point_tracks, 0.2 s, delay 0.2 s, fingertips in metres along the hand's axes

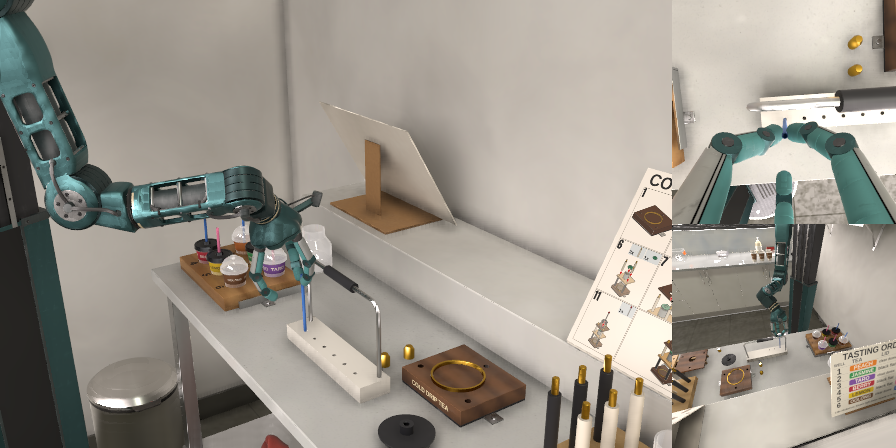R -68 97 1399, 34 81 48, -2 52 -86, 35, tips 0 -10 153, 10 6 153, -48 28 152. Base. Camera 736, -3 -93 -36
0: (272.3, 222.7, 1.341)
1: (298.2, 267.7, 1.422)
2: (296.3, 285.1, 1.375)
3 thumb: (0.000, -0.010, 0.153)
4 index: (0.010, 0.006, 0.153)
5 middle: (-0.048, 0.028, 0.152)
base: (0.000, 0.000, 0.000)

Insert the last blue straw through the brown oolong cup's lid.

0: (257.5, 199.6, 1.364)
1: (281.7, 246.7, 1.442)
2: (281.9, 258.5, 1.408)
3 thumb: (0.000, -0.007, 0.151)
4 index: (0.005, 0.003, 0.151)
5 middle: (-0.048, 0.028, 0.153)
base: (0.000, 0.000, 0.001)
